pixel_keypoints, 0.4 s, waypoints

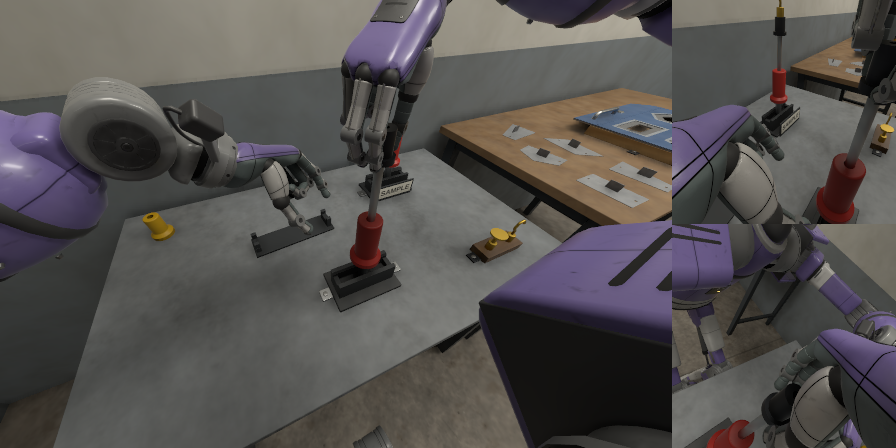R 54 -88 261, 0 70 71, -63 55 -55, 38, tips 15 21 124, 24 73 125, 6 73 125, -10 40 66. L -32 -26 346, 55 68 49, -29 70 -65, 44, tips 15 -6 124, 15 -87 125, 6 -44 74, -10 -40 66. Base. Camera 426, 0 -70 -72

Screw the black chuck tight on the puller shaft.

R566183509536374528553412488t500499500i500501500m500501500r500500500 L423375501470497496486453505t500500500i500499500m500500499r500499500 B499500500
